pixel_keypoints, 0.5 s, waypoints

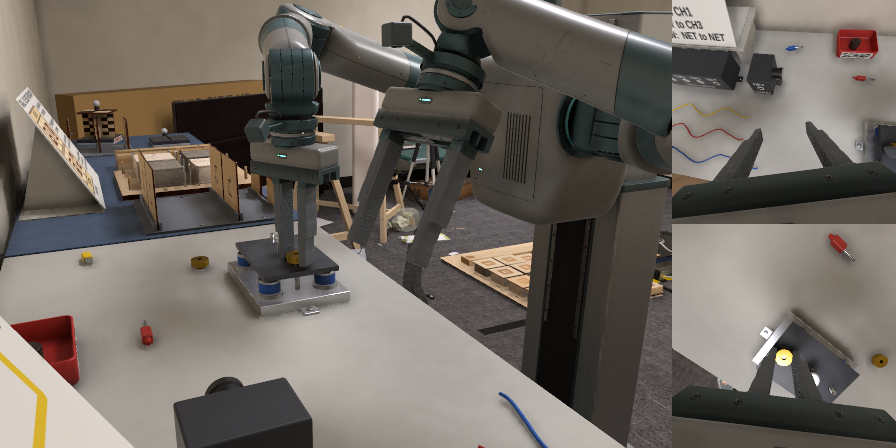R -59 45 885, 1 96 29, -80 -17 58, 27. L 55 20 628, -36 93 -3, -63 -22 74, 80. Base. Camera 371, -1 -96 -29

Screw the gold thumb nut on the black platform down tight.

R458426500455550494465537505 L590369500 B500500500
